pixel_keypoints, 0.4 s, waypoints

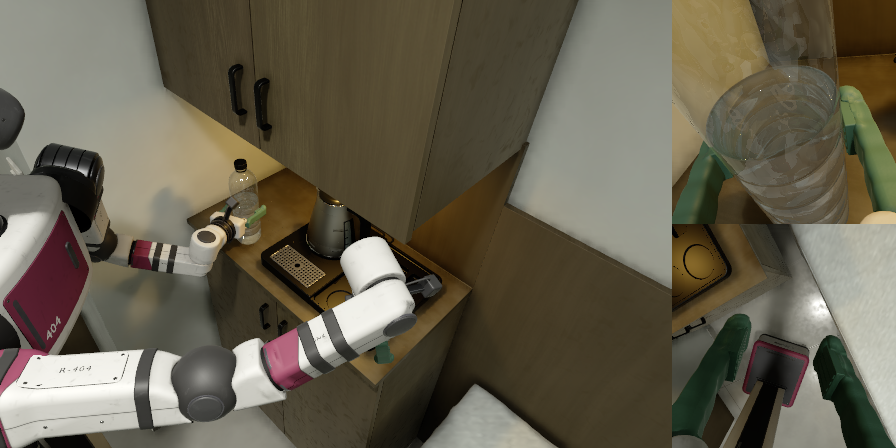R 74 182 762, 14 60 79, 4 80 -61, 50. L -245 -46 1301, 34 -47 81, 93 27 -23, 75. Camera 961, 5 -74 -67

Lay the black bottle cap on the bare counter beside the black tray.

R539615499 L388505499430482497392465501
